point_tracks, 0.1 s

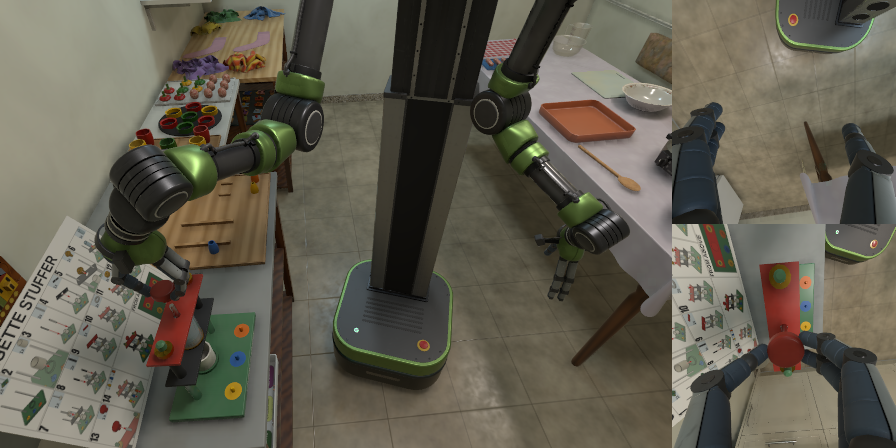R -300 111 629, 3 71 71, 100 -7 3, 31, tips 0 -24 145, 12 24 146, -12 24 146. L 573 127 973, 2 71 70, 25 -68 69, 126, tips 0 75 145, 12 -74 147, -12 -74 147. Base. Camera 809, -2 -71 -70
0: (130.2, 240.7, 0.544)
1: (144.9, 289.1, 0.628)
2: (174.8, 286.9, 0.630)
3: (0.000, -0.024, 0.145)
4: (0.012, 0.024, 0.146)
5: (-0.012, 0.024, 0.146)
10: (571.3, 240.2, 0.889)
11: (547.6, 250.7, 1.023)
12: (556.0, 293.5, 0.923)
13: (0.000, 0.075, 0.145)
14: (0.012, -0.074, 0.147)
15: (-0.012, -0.074, 0.147)
base: (0.000, 0.000, 0.000)

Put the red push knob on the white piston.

0: (132.7, 242.9, 0.550)
1: (151.2, 290.7, 0.634)
2: (172.1, 289.2, 0.635)
3: (0.000, -0.008, 0.140)
4: (0.012, 0.011, 0.143)
5: (-0.012, 0.011, 0.142)
10: (571.5, 240.4, 0.889)
11: (547.7, 250.8, 1.023)
12: (556.1, 293.6, 0.923)
